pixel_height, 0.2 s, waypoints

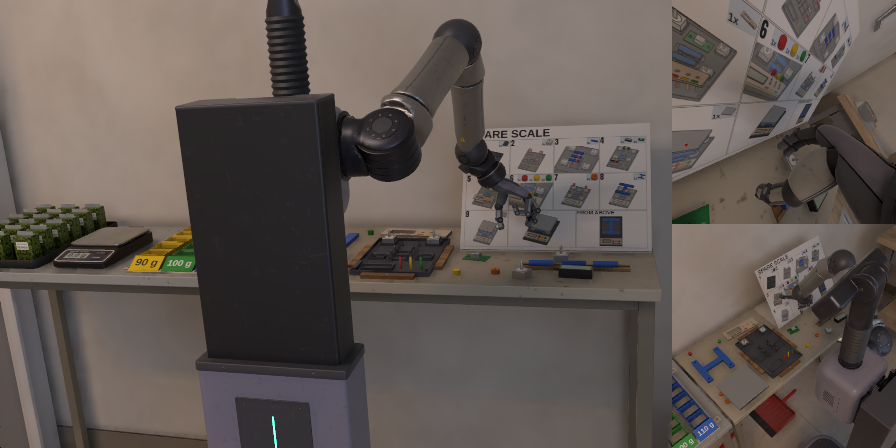R 364 471 1692, 0 100 0, 100 0 7, 49, tips 13 8 105, 20 69 106, 5 70 105, -8 34 55. Base. Camera 550, -2 25 97, 100 8 0

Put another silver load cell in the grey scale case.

R543227074500526499501t500499500i500500500m500500500r500500500 B500500500
